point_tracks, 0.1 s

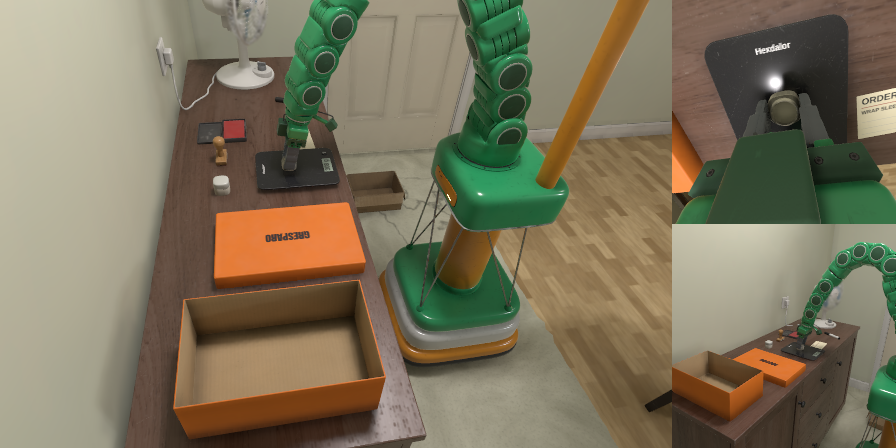R -128 -174 1166, -25 72 64, -17 -69 71, 38. Camera 734, 4 -72 -69
0: (296.4, 119.8, 1.089)
1: (288.8, 165.0, 1.146)
2: (286.8, 152.5, 1.187)

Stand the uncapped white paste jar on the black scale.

0: (296.4, 119.9, 1.089)
1: (288.1, 160.9, 1.159)
2: (287.4, 156.6, 1.173)
